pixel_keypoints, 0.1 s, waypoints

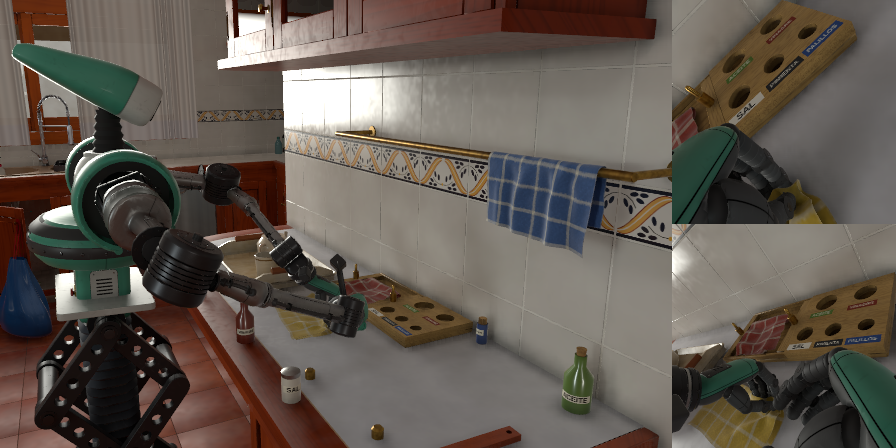R -12 184 1240, -58 19 79, 80 -6 60, 31, tips 15 24 125, 21 70 125, 4 70 125, -12 70 122, -28 73 109. L -15 253 1413, 0 98 22, -95 7 -30, 0, tips 15 -49 120, 17 -59 125, 4 -54 123, -13 -53 122, -27 -54 109. Base. Camera 591, -1 -97 -23

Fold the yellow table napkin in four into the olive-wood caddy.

R527616500483626499504620502t500500500i500501500m500501500r500501500l500501500 L491560496486630495496628497t505476486i502522491m501507497r500501500l500499500 B500500500
